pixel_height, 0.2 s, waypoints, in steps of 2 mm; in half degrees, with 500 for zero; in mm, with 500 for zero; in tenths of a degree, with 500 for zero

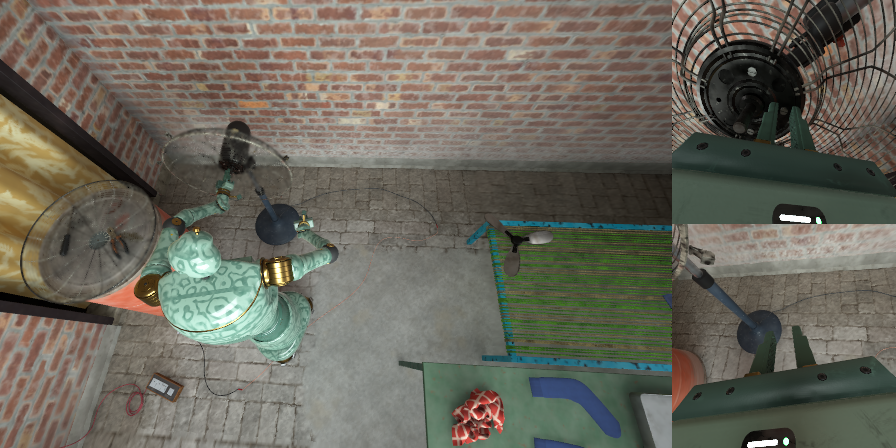R -265 1627 765, -13 67 73, 98 -1 19, 24. L -659 1362 930, 3 -2 100, -75 66 4, 18. Base. Camera 2359, -4 91 40, 100 4 0

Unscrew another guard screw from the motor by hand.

R303217366 L227171498498500465482 B500500500
